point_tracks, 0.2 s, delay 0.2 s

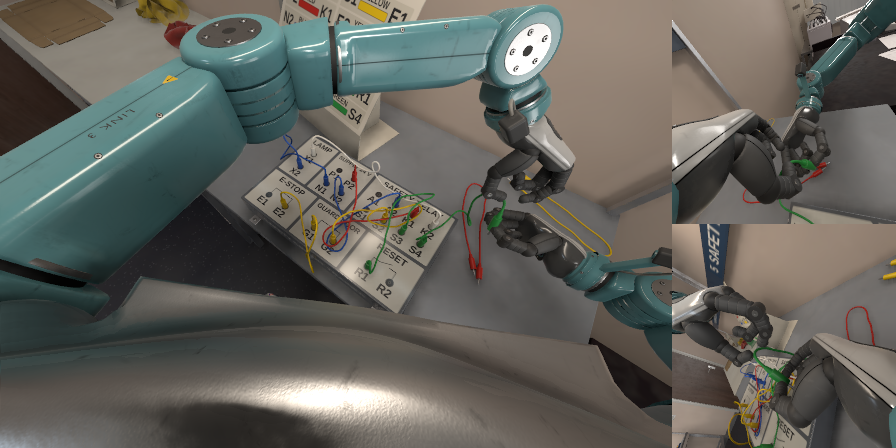R 266 4 397, -99 -13 6, 13 -66 74, 1, tips 18 35 106, 18 57 108, 7 45 63. L 283 -36 369, -3 70 72, -100 -8 4, 11, tips 17 -28 106, 17 -66 108, 6 -44 74. Base. Camera 1354, 0 -44 -90
0: (556.0, 234.5, 0.389)
1: (487.1, 229.4, 0.389)
2: (482.8, 221.5, 0.405)
3: (0.018, 0.035, 0.106)
4: (0.018, 0.057, 0.108)
5: (0.007, 0.045, 0.063)
10: (561.7, 128.2, 0.282)
11: (497.1, 200.4, 0.369)
12: (516.7, 201.8, 0.368)
13: (0.017, -0.028, 0.106)
14: (0.017, -0.066, 0.108)
15: (0.006, -0.044, 0.074)
base: (0.000, 0.000, 0.000)

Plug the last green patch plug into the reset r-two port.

0: (556.0, 234.5, 0.389)
1: (487.0, 229.2, 0.389)
2: (482.9, 221.6, 0.404)
3: (0.018, 0.042, 0.103)
4: (0.020, 0.050, 0.104)
10: (549.4, 137.7, 0.289)
11: (493.0, 208.1, 0.374)
12: (511.5, 207.1, 0.374)
